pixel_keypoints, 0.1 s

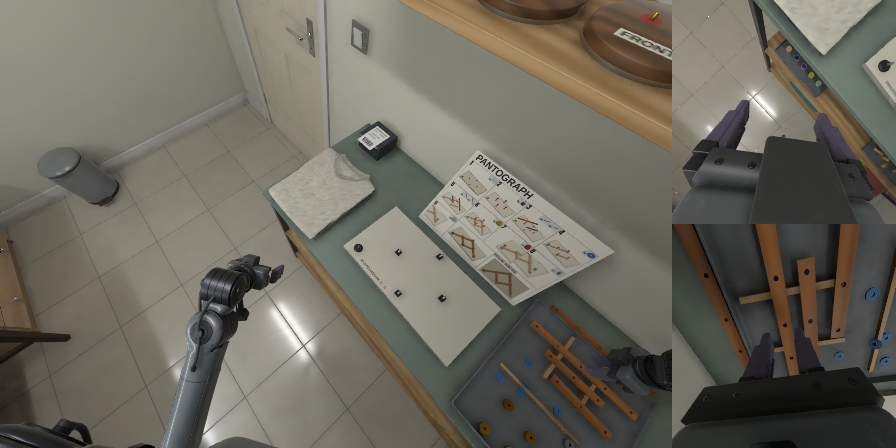R 710 389 689, 0 43 90, -77 58 -28, 31. L -207 120 718, 9 -4 100, 98 21 -8, 94. Base. Camera 863, 0 -43 -90

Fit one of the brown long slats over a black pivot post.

R801716515 B500500500
